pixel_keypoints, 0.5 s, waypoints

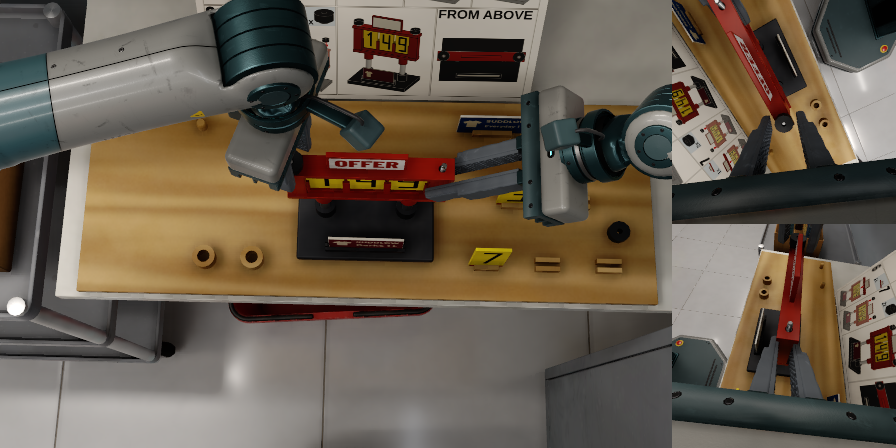R 115 -47 932, -72 14 68, 3 -97 24, 15. L -47 -66 875, 2 25 97, -35 91 -22, 36. Base. Camera 1040, -3 -24 -97

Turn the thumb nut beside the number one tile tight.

R697405500602449502602424498 L444341500474429502435379499 B500500500
